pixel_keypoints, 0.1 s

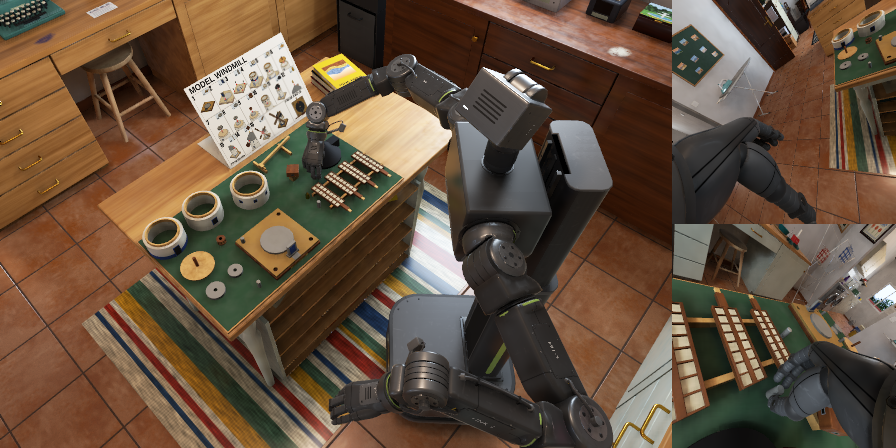R -58 -170 1625, 4 60 80, -23 78 -58, 17, tips 13 24 104, 20 53 105, 5 54 105, -9 33 56, -18 32 50. L 48 334 903, 3 61 79, 100 2 -6, 81, tips 13 10 103, 18 -89 104, 3 -90 105, -11 -90 102, -24 -88 86. Base. Camera 1226, -3 -60 -80

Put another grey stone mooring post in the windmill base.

R479383501483419499481427503t500503500i500495500m500495500r500501499l500500500 L526734500 B500500500
